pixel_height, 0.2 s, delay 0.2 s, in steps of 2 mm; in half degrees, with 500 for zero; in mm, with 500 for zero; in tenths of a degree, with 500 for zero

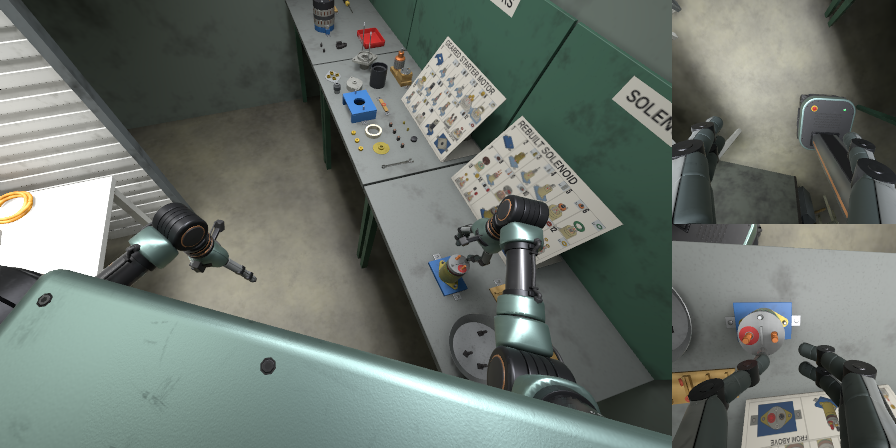R 373 715 333, -4 99 12, -32 -13 94, 31, tips 0 -24 146, 12 24 147, -12 24 147. L -288 681 255, 0 100 0, 97 0 -25, 126, tips 0 75 145, 12 -74 147, -12 -74 147. Base. Camera 1660, 0 86 50, 100 0 0

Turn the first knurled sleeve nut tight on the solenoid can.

R463253472500397500501t500500501i500500500m500500500 L224270490 B500500500
